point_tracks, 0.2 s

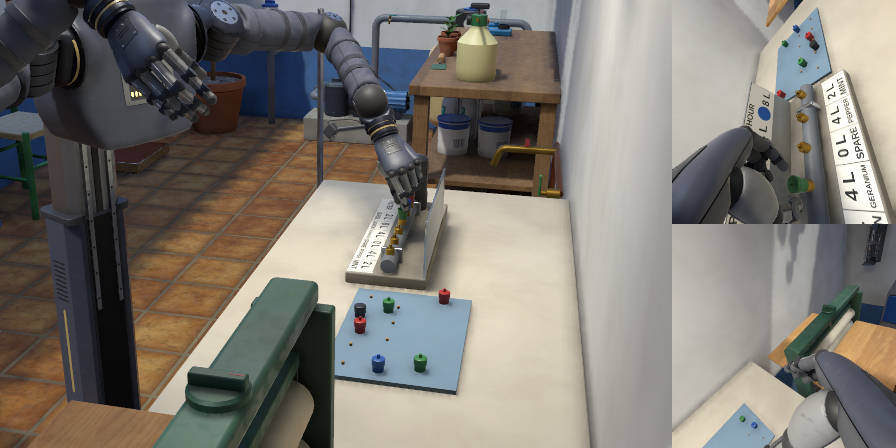R -181 -187 1149, 70 55 46, 21 46 -87, 96, tips 15 -12 123, 21 106 124, 4 106 125, -13 107 122, -28 104 102. L 135 -44 1749, 26 88 39, -25 -33 91, 20, tips 15 -22 124, 15 -71 125, 7 -44 73, -10 -41 65, -22 -39 59. Base. Camera 696, 1 -93 -36
0: (129.5, 27.0, 1.094)
1: (198.2, 72.1, 1.199)
2: (204.5, 99.1, 1.099)
3: (0.015, -0.012, 0.123)
4: (0.021, 0.106, 0.124)
5: (0.004, 0.106, 0.125)
6: (-0.013, 0.107, 0.122)
7: (-0.028, 0.104, 0.102)
10: (386.5, 148.3, 1.702)
11: (397.4, 198.6, 1.767)
12: (403.5, 204.6, 1.731)
13: (0.015, -0.022, 0.124)
14: (0.015, -0.071, 0.125)
15: (0.007, -0.044, 0.073)
16: (-0.010, -0.041, 0.065)
17: (-0.022, -0.039, 0.059)
base: (0.000, 0.000, 0.000)

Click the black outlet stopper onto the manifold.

0: (129.0, 26.9, 1.094)
1: (197.8, 72.0, 1.199)
2: (204.0, 98.9, 1.099)
10: (383.6, 142.3, 1.670)
11: (395.4, 193.8, 1.734)
12: (400.7, 200.0, 1.698)
15: (0.007, -0.044, 0.074)
16: (-0.010, -0.040, 0.066)
17: (-0.021, -0.039, 0.060)
